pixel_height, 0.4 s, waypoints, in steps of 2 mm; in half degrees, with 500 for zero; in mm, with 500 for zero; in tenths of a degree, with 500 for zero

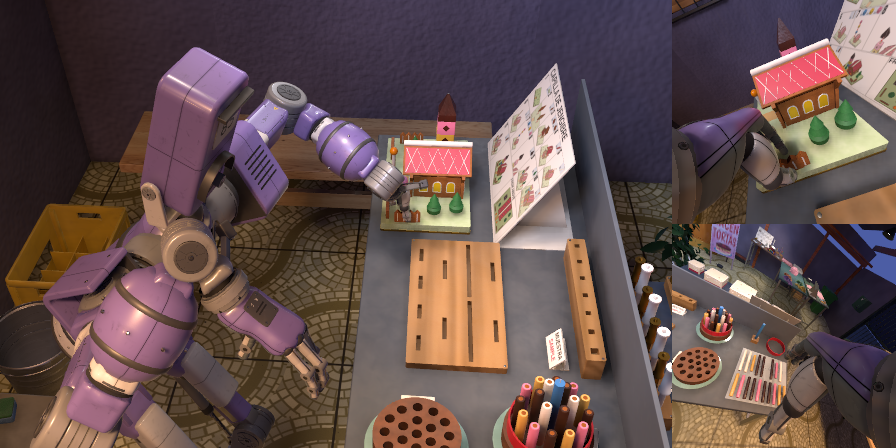R -102 887 710, 0 100 0, 92 0 -39, 96, tips 15 -12 123, 21 106 124, 4 106 125, -13 107 122. L 131 1316 1519, 23 97 1, 0 1 -100, 14, tips 16 -27 124, 16 -67 126, 7 -44 69, -10 -42 61. Base. Camera 2171, -2 66 75, 100 3 0

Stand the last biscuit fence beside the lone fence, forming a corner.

R281363642t500500500 L404206434500500500501t500501500i499500499m500499504r500501505 B500500500
